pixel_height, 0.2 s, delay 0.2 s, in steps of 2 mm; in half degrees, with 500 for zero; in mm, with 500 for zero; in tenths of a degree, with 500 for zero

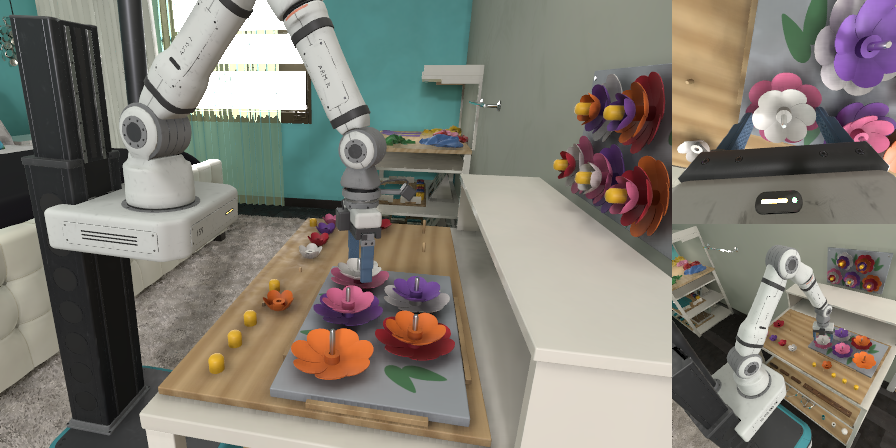R 47 324 724, 0 100 0, 19 0 -98, 86. Base. Camera 1148, 0 32 95, 100 -1 0

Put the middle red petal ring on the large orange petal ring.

R359261415500500500513
